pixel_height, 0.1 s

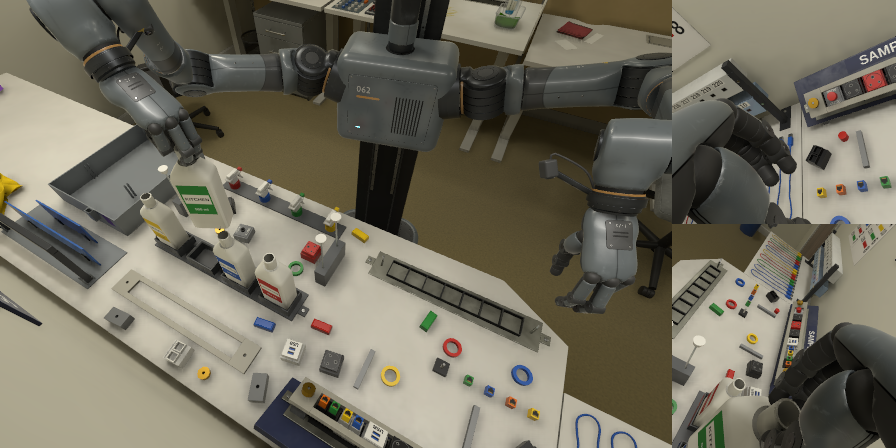R -263 371 443, 1 100 0, 79 0 -62, 18, tips 17 29 123, 25 65 125, 6 63 124, -14 42 57. L 365 482 246, 0 100 0, 8 0 100, 38, tips 17 -19 124, 26 -74 125, 6 -74 124, -13 -40 66. Base. Camera 794, 0 79 61, 100 0 0

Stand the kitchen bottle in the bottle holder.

R158146415500511500485t501510497i500496499m500495498r500500500 L563283312500500500500t500500500i500500500m500500500r500500500 B500500500
